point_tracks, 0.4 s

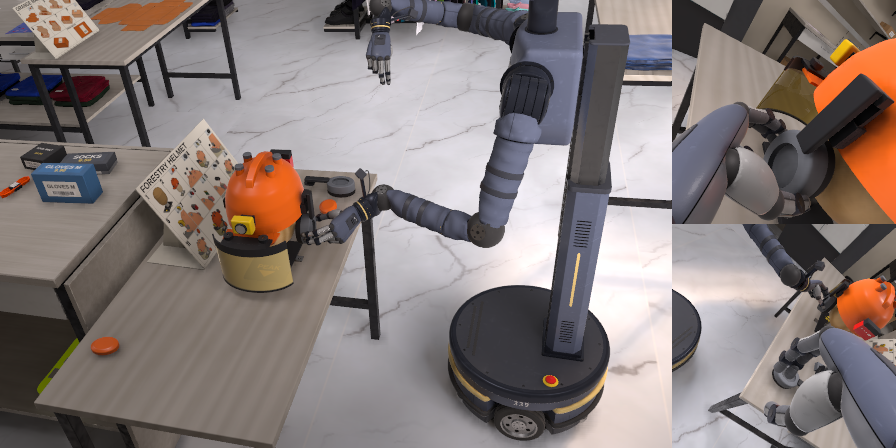R 161 -468 2070, 12 78 61, -17 62 -77, 34, tips 15 22 125, 23 71 126, 7 71 126, -10 40 66, -22 39 59. L -71 13 1803, -90 18 41, 23 -60 76, 64, tips 15 -5 125, 24 -84 125, 7 -84 125, -10 -43 56, -22 -42 51. Base. Camera 1163, -9 -81 -58
0: (382.6, 40.1, 1.997)
1: (386.5, 72.4, 2.091)
2: (384.6, 79.9, 2.049)
3: (0.015, 0.022, 0.125)
4: (0.023, 0.071, 0.126)
5: (0.007, 0.071, 0.126)
6: (-0.010, 0.040, 0.066)
7: (-0.022, 0.039, 0.059)
10: (348.7, 219.7, 1.754)
11: (313.4, 218.5, 1.835)
12: (305.6, 236.9, 1.771)
13: (0.015, -0.005, 0.125)
14: (0.024, -0.084, 0.125)
15: (0.007, -0.084, 0.125)
16: (-0.010, -0.043, 0.056)
17: (-0.022, -0.042, 0.051)
base: (0.000, 0.000, 0.000)

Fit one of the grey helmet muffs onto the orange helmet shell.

0: (382.7, 40.1, 1.997)
1: (386.6, 72.3, 2.090)
2: (384.7, 79.9, 2.049)
6: (-0.010, 0.040, 0.065)
7: (-0.021, 0.039, 0.059)
10: (349.1, 222.1, 1.759)
11: (313.3, 222.4, 1.834)
12: (306.9, 237.5, 1.782)
13: (0.018, -0.052, 0.114)
14: (0.022, -0.059, 0.121)
15: (0.006, -0.059, 0.119)
16: (-0.011, -0.043, 0.056)
